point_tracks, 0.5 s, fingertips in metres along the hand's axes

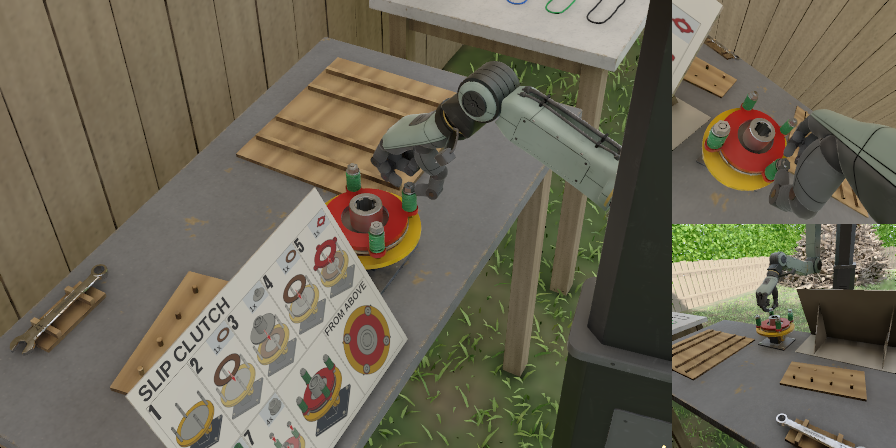R 121 -57 1509, 6 72 69, -80 -38 47, 12, tips 22 34 129, 24 79 131, 8 52 89, -13 48 79. Base. Camera 1149, -6 -72 -69
0: (408.2, 130.6, 1.426)
1: (417.0, 191.9, 1.501)
2: (400.6, 184.9, 1.516)
3 thumb: (0.022, 0.034, 0.129)
4 index: (0.024, 0.079, 0.131)
5 middle: (0.008, 0.052, 0.089)
6 ring: (-0.013, 0.048, 0.079)
base: (0.000, 0.000, 0.000)

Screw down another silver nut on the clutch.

0: (407.0, 130.7, 1.426)
1: (417.3, 188.6, 1.508)
2: (397.7, 188.9, 1.510)
4 index: (0.024, 0.078, 0.131)
5 middle: (0.008, 0.052, 0.090)
6 ring: (-0.013, 0.049, 0.079)
